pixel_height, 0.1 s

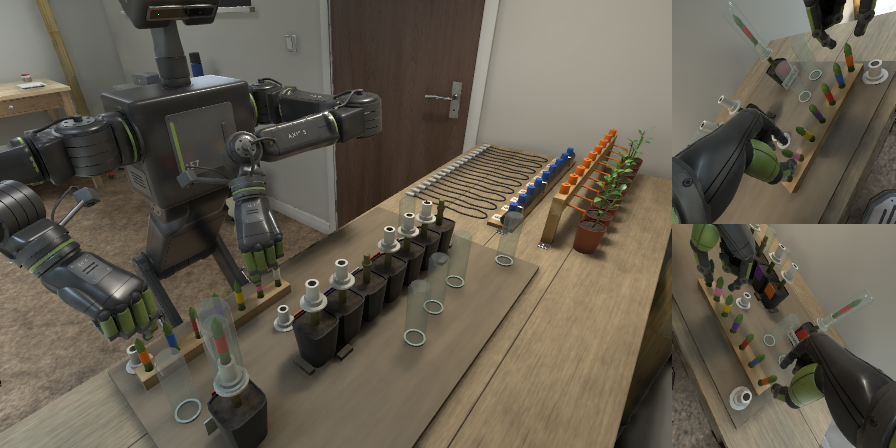R -309 402 387, -1 100 -1, 98 1 -20, 15, tips 15 26 124, 15 67 125, 7 44 74, -10 41 66, -22 39 60. L -164 427 547, -1 100 1, -31 -1 95, 14, tips 15 -26 124, 15 -67 125, 6 -44 74, -10 -40 66, -22 -39 60. Base. Camera 520, -2 51 86, 100 3 0

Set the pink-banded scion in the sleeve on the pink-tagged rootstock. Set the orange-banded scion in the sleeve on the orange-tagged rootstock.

R137344089501500500501t500500500i500500500m500500500l500500500 L256278079500500500501t499500500i500500500m500500500l500500500
